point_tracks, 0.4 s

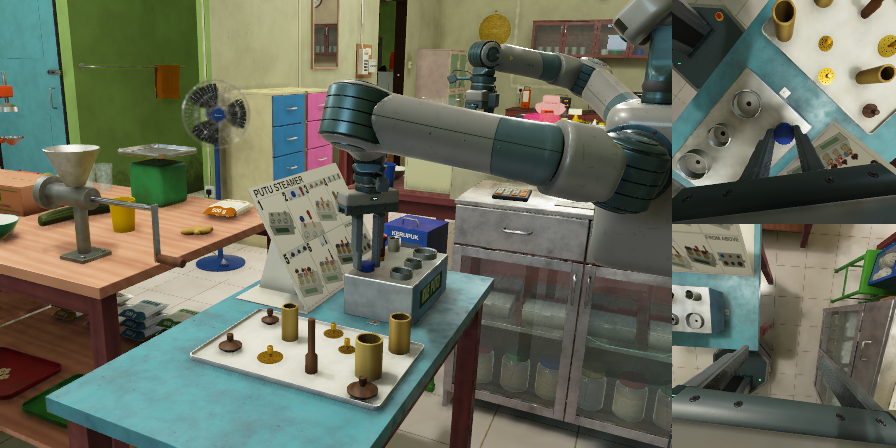R 394 -203 1655, -2 97 26, 53 -21 82, 128. L 69 86 1341, -2 97 25, -91 9 -40, 35. Base. Camera 550, 2 -96 -26
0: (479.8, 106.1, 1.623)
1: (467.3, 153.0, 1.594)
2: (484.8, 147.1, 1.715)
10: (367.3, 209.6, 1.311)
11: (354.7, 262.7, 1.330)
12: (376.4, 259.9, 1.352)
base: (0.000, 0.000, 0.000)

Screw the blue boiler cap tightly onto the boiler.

0: (479.8, 106.1, 1.623)
1: (467.3, 153.1, 1.594)
2: (484.8, 147.0, 1.716)
10: (367.3, 209.4, 1.311)
11: (356.8, 259.2, 1.354)
12: (374.6, 262.9, 1.331)
